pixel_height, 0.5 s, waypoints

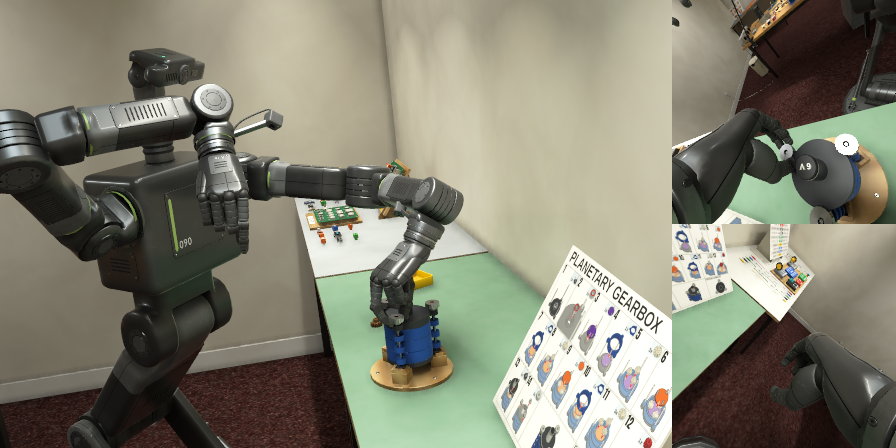R -181 276 1062, 0 100 0, 21 0 -98, 21, tips 15 22 124, 15 72 126, 6 44 74, -10 40 66, -22 39 59. L 48 489 1210, 0 100 0, 88 0 47, 19, tips 16 -29 124, 24 -61 125, 6 -63 125, -10 -41 56, -22 -41 51. Base. Camera 628, -3 24 97, 99 12 0

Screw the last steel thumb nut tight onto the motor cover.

R241239352500500500499t500500500i500499500m500500500r500500500l500499499 L394314139500473500498t500500500m500500500r500499499l501501501 B500500500
